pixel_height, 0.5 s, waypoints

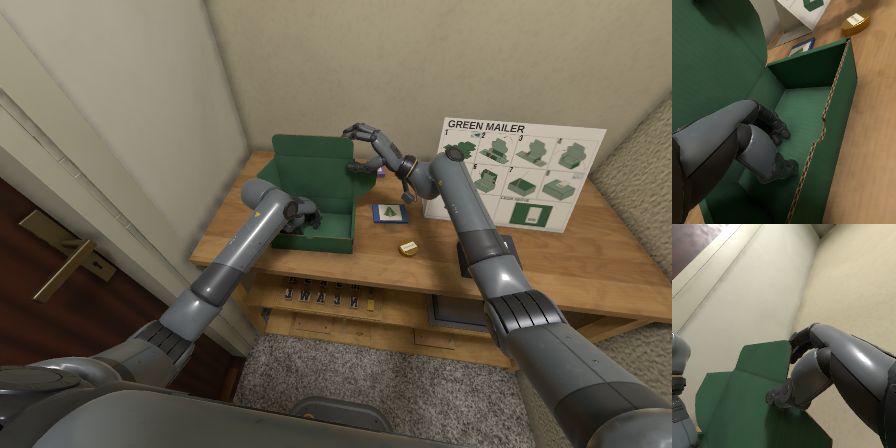R 31 376 554, -89 35 29, -25 -91 33, 55, tips 18 12 124, 27 83 125, 6 84 124, -16 85 121. L -88 596 483, 0 100 0, -71 0 -71, 34, tips 17 -21 124, 26 -72 125, 6 -72 124, -15 -72 121. Base. Head 8 50. Camera 615, 0 77 64, 100 0 0

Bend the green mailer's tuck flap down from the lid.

R346156236551500491478t500518497i499490499m500494499r501493500 L306229011499500501501t500500500i500498500m500499501r500500500 B500500500 E501500
